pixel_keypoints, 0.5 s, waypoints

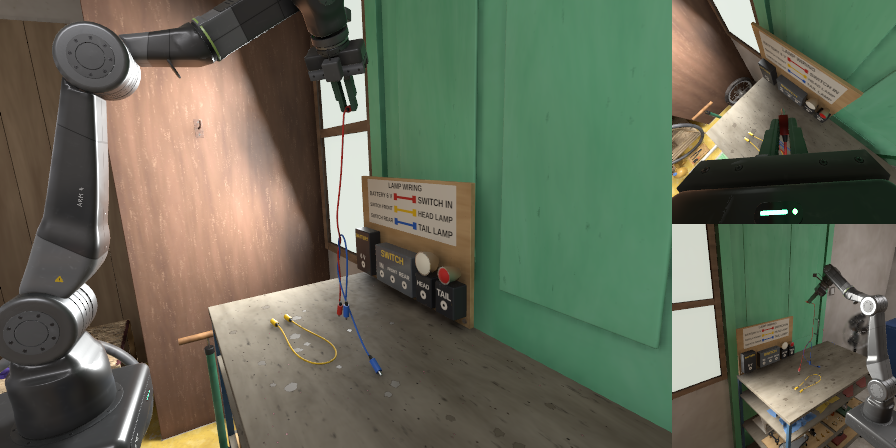R 27 -253 761, 26 64 72, 94 0 -34, 12. Base. Camera 450, -7 -98 -20

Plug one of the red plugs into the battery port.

R497237498507322496517320502 B500498500
